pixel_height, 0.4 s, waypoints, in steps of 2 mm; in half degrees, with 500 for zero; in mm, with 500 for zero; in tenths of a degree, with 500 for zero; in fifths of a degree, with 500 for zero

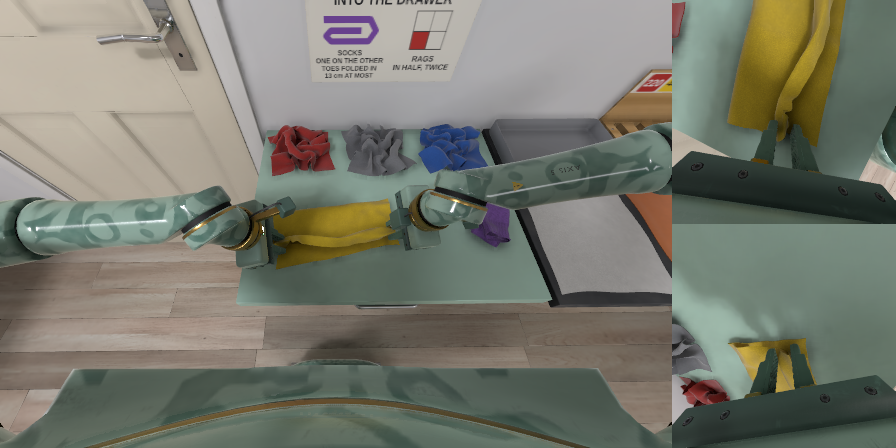R 124 488 264, -24 94 25, 12 29 -95, 19. L -121 488 229, 25 94 25, 18 21 -96, 19. Base. Head 0 60. Camera 1270, 0 87 50, 100 0 0

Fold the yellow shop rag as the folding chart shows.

R413216416479524503507 L256237416493523506507 B500500500 E500500
